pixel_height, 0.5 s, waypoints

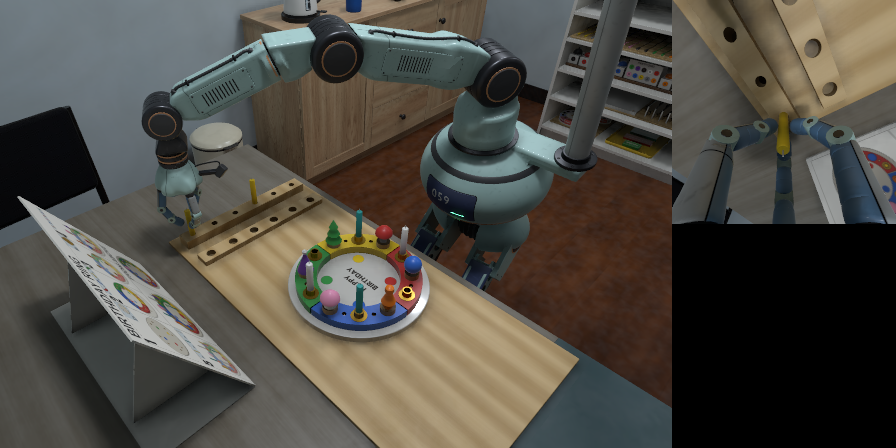R -331 669 845, 0 100 0, -29 0 -96, 18, tips 0 -17 146, 14 8 146, -15 9 146. Base. Camera 744, 0 63 78, 100 0 0

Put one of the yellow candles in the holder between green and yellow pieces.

R188219073500500500482t500507501i494496501m505496501
